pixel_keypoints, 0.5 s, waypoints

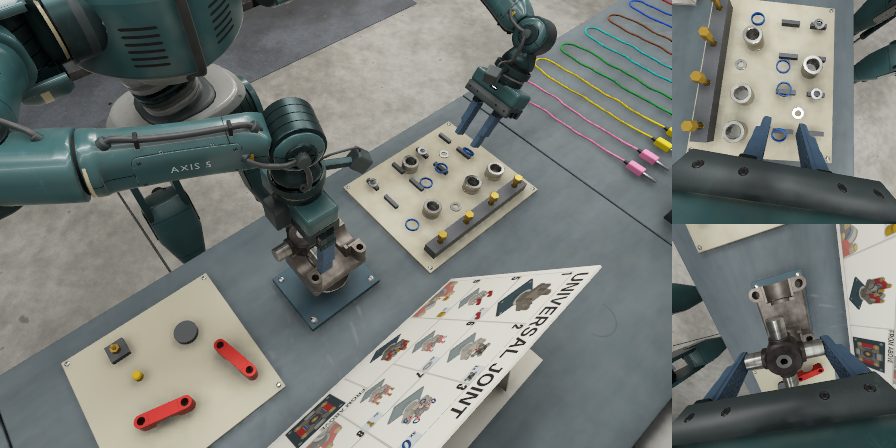R -48 21 651, -1 56 83, 60 67 -44, 97. L 272 -181 911, -39 73 56, -52 -68 52, 36. Base. Camera 716, 1 -55 -83

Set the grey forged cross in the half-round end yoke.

R487438528468478521512551528 L674291536630358527648380528 B500500500
